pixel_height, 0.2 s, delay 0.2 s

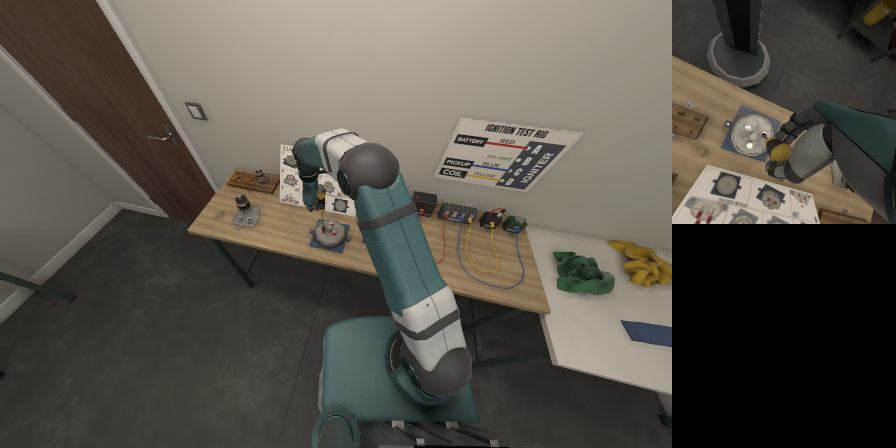R -59 646 587, 32 80 50, -42 60 -68, 34, tips 15 22 123, 24 69 125, 6 72 125. Base. Head 1 54. Camera 925, 0 81 59, 100 0 0

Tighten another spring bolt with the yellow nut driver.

R320198278501599500485t501512498i499494499m500489497 B500500500 E499500
